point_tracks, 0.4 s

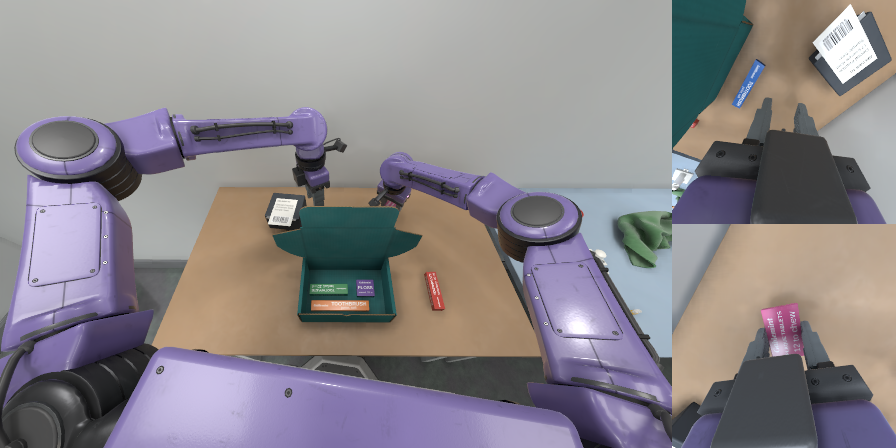R 197 -64 796, 15 41 90, 78 51 -36, 47. L -58 -72 628, 0 58 81, -47 -72 52, 34. Base. Camera 674, 0 -58 -81
0: (393.3, 186.2, 0.688)
1: (382.3, 200.7, 0.808)
2: (398.7, 209.7, 0.784)
10: (310.7, 163.1, 0.530)
11: (310.4, 191.2, 0.641)
12: (318.6, 203.9, 0.614)
base: (0.000, 0.000, 0.000)

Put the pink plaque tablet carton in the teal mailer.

0: (418.4, 177.6, 0.585)
1: (400.8, 196.2, 0.704)
2: (420.3, 204.8, 0.683)
10: (310.7, 163.2, 0.530)
11: (310.5, 191.2, 0.641)
12: (318.6, 204.0, 0.613)
